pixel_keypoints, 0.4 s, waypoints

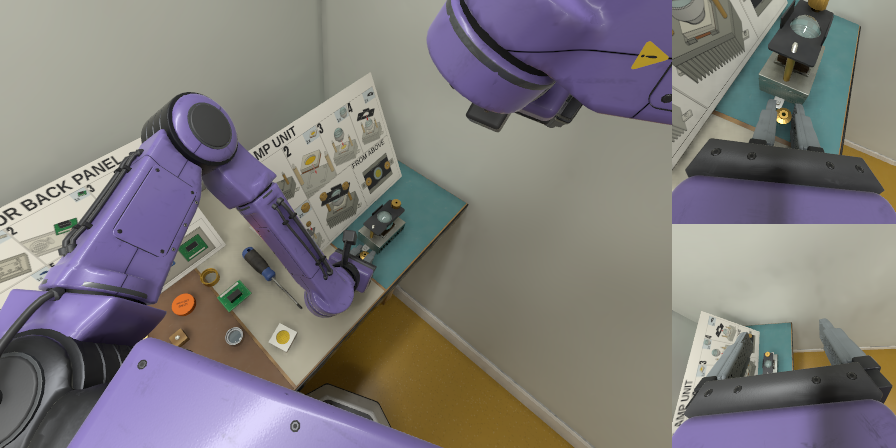R 201 -148 351, 48 -17 86, 79 51 -34, 94. L 69 74 740, 40 -26 88, 87 40 -28, 23. Base. Head 18 56. Camera 675, 0 -56 -83

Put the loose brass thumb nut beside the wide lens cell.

R673266500 L509571494533547497521538493 B500500500
